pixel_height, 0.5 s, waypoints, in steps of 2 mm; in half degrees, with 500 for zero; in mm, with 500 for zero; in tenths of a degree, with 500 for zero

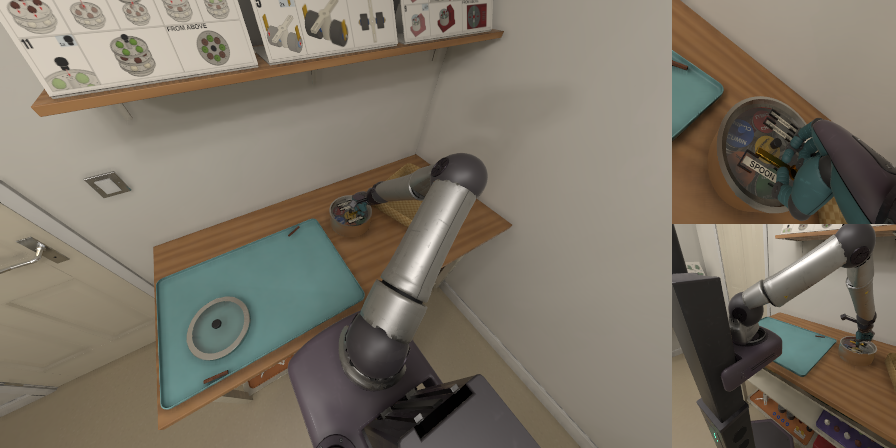R 99 736 682, 0 100 0, -45 0 89, 0, tips 18 35 106, 19 56 108, 7 44 64, -10 42 57, -22 41 52. Base. Camera 1705, 0 77 64, 100 0 0

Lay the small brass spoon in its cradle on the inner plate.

R356217466489500495501t500504498i501497498m500500500r500500500l500500500 B500499500
